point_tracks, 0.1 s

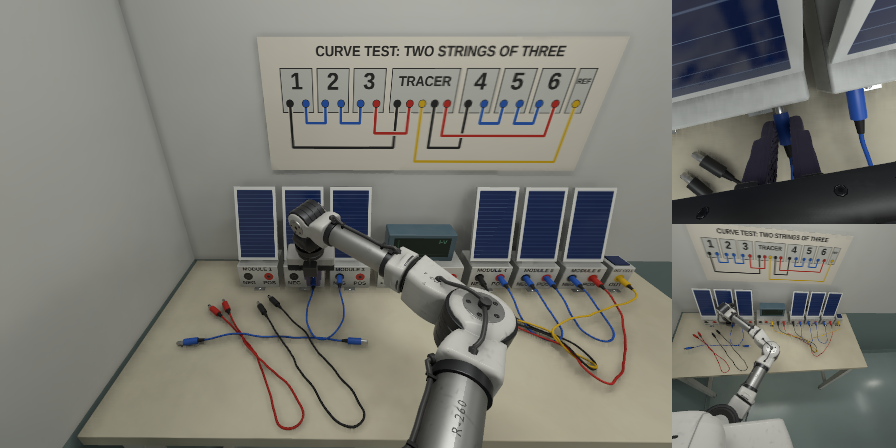R -59 149 779, 0 71 70, 100 1 -1, 13. Base. Head 0 30. Camera 568, 0 -87 -50
0: (309.8, 249.8, 0.695)
1: (306.2, 279.4, 0.780)
2: (318.9, 279.5, 0.779)
base: (0.000, 0.000, 0.000)
head: (0.000, 0.523)

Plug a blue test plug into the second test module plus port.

0: (310.2, 248.1, 0.702)
1: (309.0, 277.4, 0.786)
2: (316.5, 277.5, 0.786)
head: (0.002, 0.524)
